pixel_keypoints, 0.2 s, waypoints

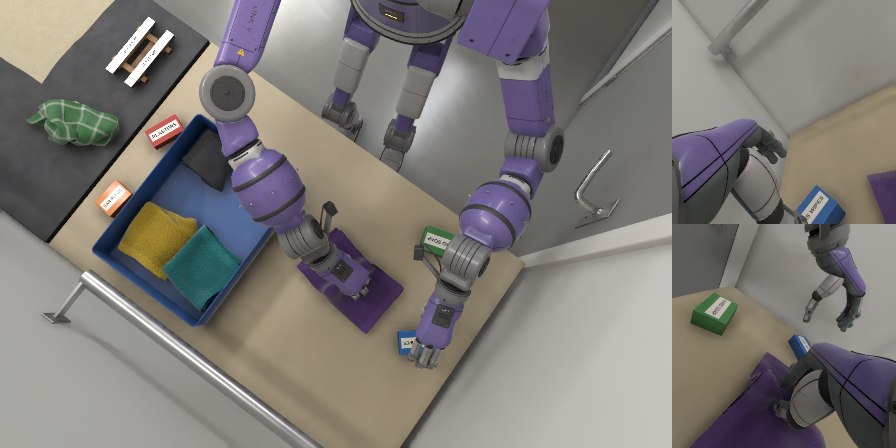R 36 112 1253, 4 19 98, 78 60 -15, 2, tips 18 44 122, 22 62 126, 4 60 125, -13 55 122. L 169 228 1163, -10 43 90, 30 -85 44, 75, tips 15 -2 124, 21 -92 125, 4 -92 125, -13 -92 121. Base. Camera 1302, 0 -15 -99

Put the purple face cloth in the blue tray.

R514566492512573492518579493t501521490i498480492m501490496r500500500 L597642500588633501577702499t500500500i500500500m500500500r500500500 B500500500
